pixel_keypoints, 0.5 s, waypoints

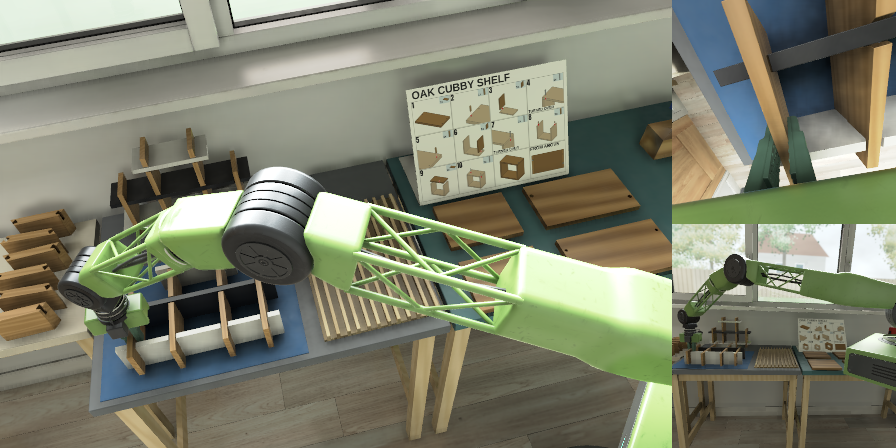R -430 254 1197, 7 64 76, 97 -21 9, 11. Base. Camera 1099, -7 -64 -76

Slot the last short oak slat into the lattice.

R283636510299680509308677509 B500500500
